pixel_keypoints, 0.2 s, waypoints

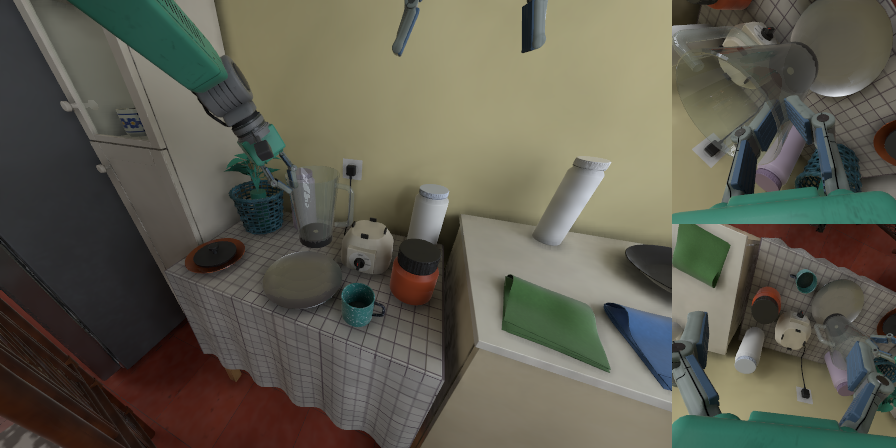R 140 -193 254, 0 85 52, -97 -13 21, 116. L -107 -89 521, 40 67 62, -74 64 -21, 5. Camera 1254, 0 -85 -52

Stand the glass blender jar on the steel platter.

R662080498690242499561248499 L407398504437468503444461501
